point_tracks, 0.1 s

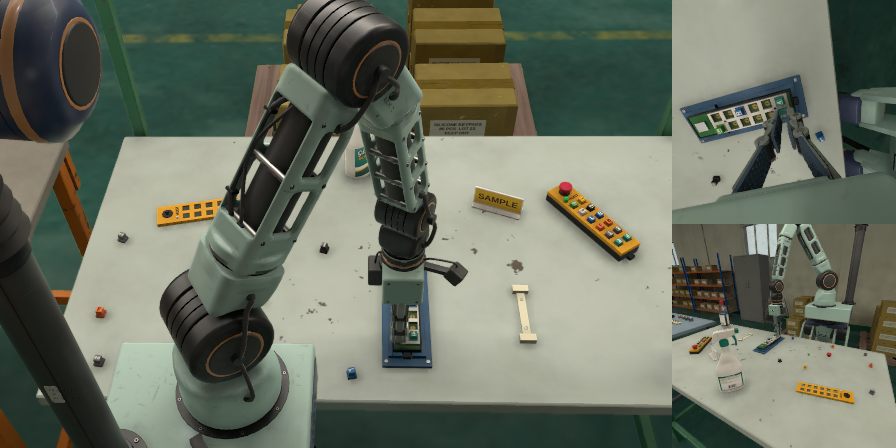R 103 170 1245, 3 68 73, -4 73 -68, 11. Base. Camera 1085, -3 -68 -73
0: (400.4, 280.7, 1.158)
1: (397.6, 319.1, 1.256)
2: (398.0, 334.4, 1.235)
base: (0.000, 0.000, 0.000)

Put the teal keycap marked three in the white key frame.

0: (400.4, 282.0, 1.160)
1: (397.7, 320.8, 1.257)
2: (398.0, 334.8, 1.238)
